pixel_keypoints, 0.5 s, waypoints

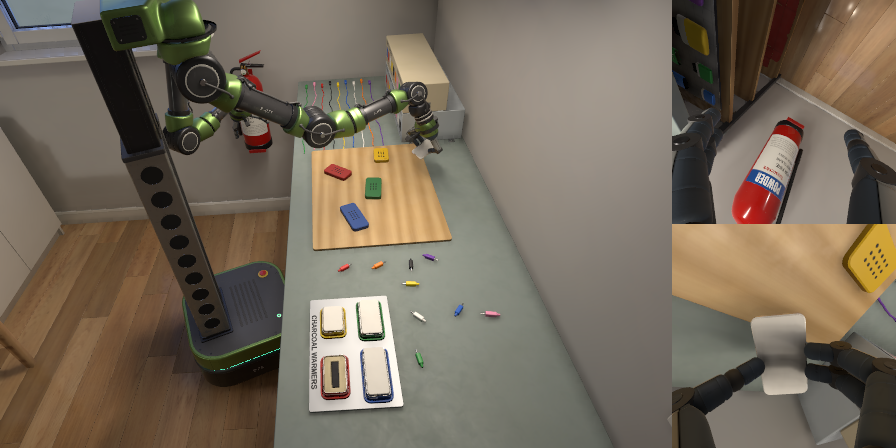R 319 -273 1569, 13 44 89, -63 -66 42, 37, tips 0 -27 129, 12 27 131, -12 27 131. L -376 -427 1933, 23 35 91, -87 49 3, 126, tips 0 75 145, 12 -74 147, -12 -74 147. Base. Camera 1813, -6 -74 -67

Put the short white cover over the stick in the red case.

R601398410608431417609415409t500516492i500487495m500487495 L403332500401367500429343500 B500500500
